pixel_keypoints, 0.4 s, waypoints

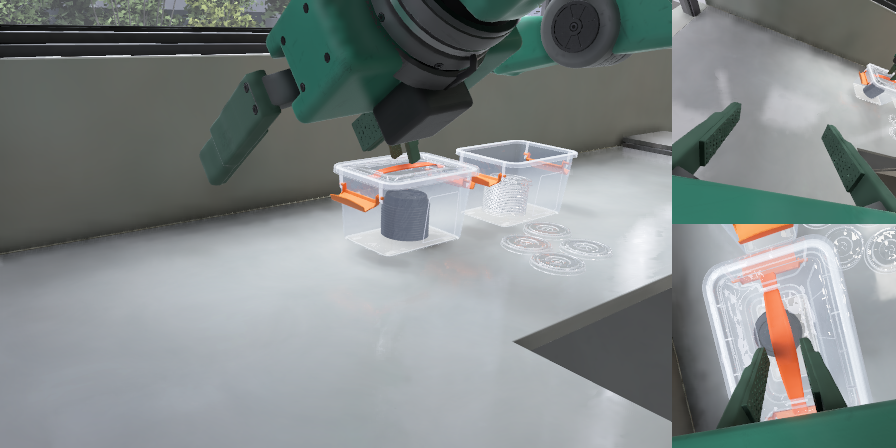R 131 -123 1212, 27 82 51, 61 27 -74, 38. L -22 -51 408, -46 33 82, 80 -24 54, 104. Base. Camera 1321, 3 -95 -31

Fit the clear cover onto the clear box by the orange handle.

R545256467542344482579356455 L567216500 B500500500
